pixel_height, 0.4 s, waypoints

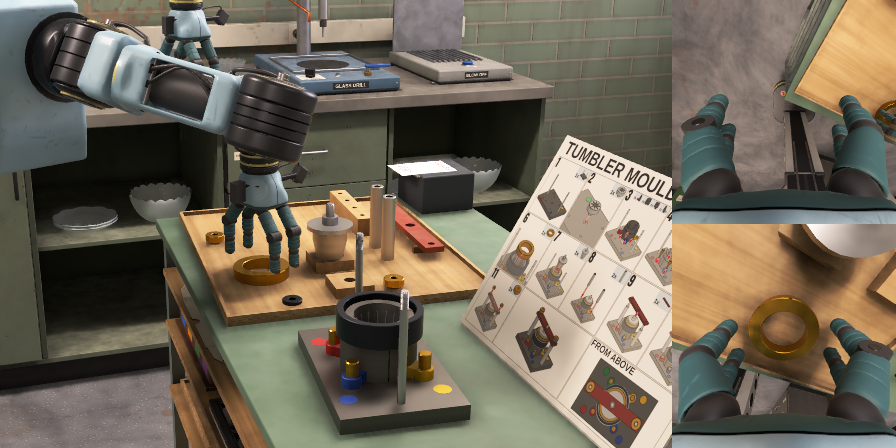R -112 529 1405, 0 100 0, 68 0 -73, 96, tips 18 -56 131, 19 56 131, -19 55 132, -19 -56 131. L -268 329 1761, 0 100 0, 68 0 -73, 112, tips 19 66 131, 19 -66 131, -19 -66 131, -19 66 131. Base. Camera 576, 0 32 95, 100 -1 0

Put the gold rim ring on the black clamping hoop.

R260264026500500500501t500500500i500499500m500500500r500499500 L188081247500500500500 B500500500
